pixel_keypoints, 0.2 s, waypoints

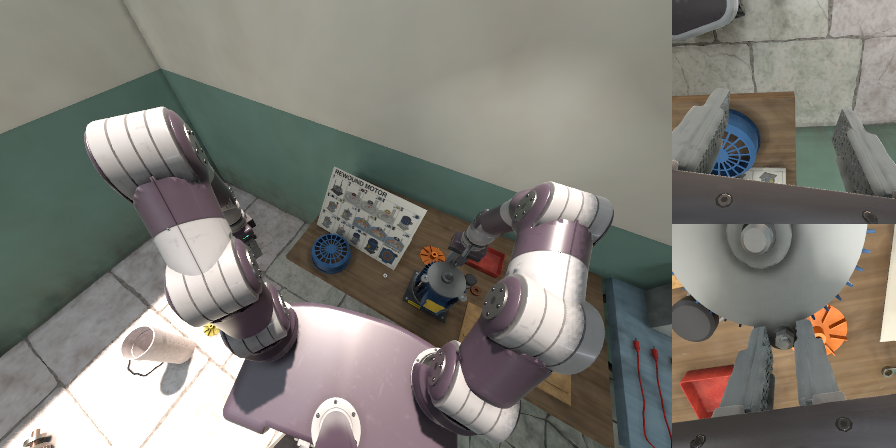R 413 125 783, 0 57 82, -85 -43 30, 21. L -274 68 704, 0 57 82, -72 -57 39, 80. Base. Camera 914, 0 -57 -82

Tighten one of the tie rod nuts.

R633526500622552507610552493 L398498500 B500500500
